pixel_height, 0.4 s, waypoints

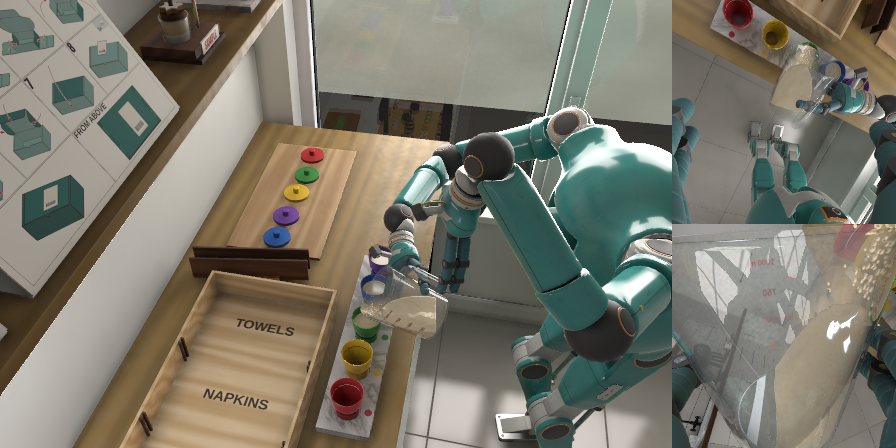R 121 1027 868, 1 15 -99, -50 86 12, 109, tips 0 -64 146, 12 64 147, -12 60 147. L 149 759 763, -22 96 19, -19 -23 95, 126, tips 0 75 145, 12 -74 147, -12 -74 147. Base. Camera 1170, -2 67 74, 100 3 0

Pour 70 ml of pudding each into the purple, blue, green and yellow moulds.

R402320151500500500485t500525502i500477502m500476502 L435248411
